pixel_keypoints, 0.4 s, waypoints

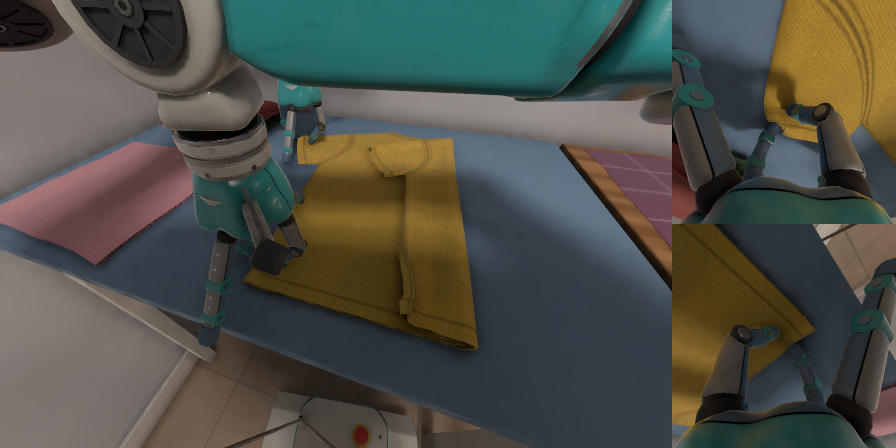R -81 38 265, -1 69 72, -95 -22 20, 18, tips 0 -16 123, 96 0 109, 0 15 124, -97 0 108. L -65 -183 479, 3 64 77, 95 21 -21, 13, tips 0 13 123, 96 0 108, 0 -14 123, -92 0 112. Base. Head 9 46. Camera 1030, 0 -70 -72

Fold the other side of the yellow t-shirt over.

R407420507444553511428547499t500507500i500500500m500491499r500500500 L462279505475375507467373501t500493501i500500500m500507500r496500496 B500500500
